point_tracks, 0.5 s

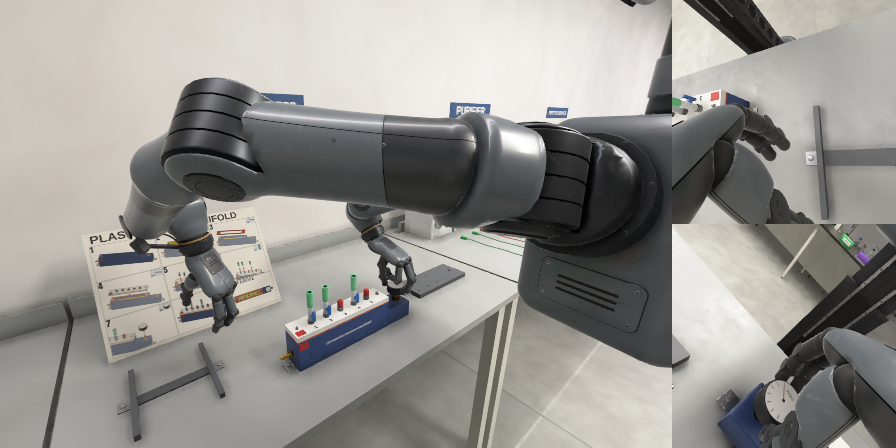R 158 161 809, 2 96 29, 78 17 -61, 43, tips 17 17 123, 26 77 125, 6 77 125, -13 40 67. L -276 183 628, -36 80 48, -85 -49 17, 72, tips 17 -2 124, 28 -91 125, 6 -91 125, -13 -41 67. Base. Camera 491, -2 -95 -30
0: (395.6, 241.1, 0.774)
1: (383.7, 279.8, 0.829)
2: (404.8, 286.6, 0.790)
3: (0.017, 0.017, 0.123)
4: (0.026, 0.077, 0.125)
5: (0.006, 0.077, 0.125)
6: (-0.013, 0.040, 0.067)
10: (212.3, 269.1, 0.571)
11: (185.7, 299.1, 0.636)
12: (220.1, 322.9, 0.621)
13: (0.017, -0.002, 0.124)
14: (0.028, -0.091, 0.125)
15: (0.006, -0.091, 0.125)
16: (-0.013, -0.041, 0.067)
base: (0.000, 0.000, 0.000)

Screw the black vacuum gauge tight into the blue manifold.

0: (396.3, 241.6, 0.774)
1: (389.1, 280.0, 0.829)
2: (399.6, 287.1, 0.791)
3: (0.018, 0.032, 0.122)
4: (0.026, 0.070, 0.124)
5: (0.006, 0.067, 0.123)
6: (-0.013, 0.040, 0.064)
10: (212.4, 269.1, 0.571)
11: (185.7, 299.0, 0.637)
12: (220.2, 322.9, 0.621)
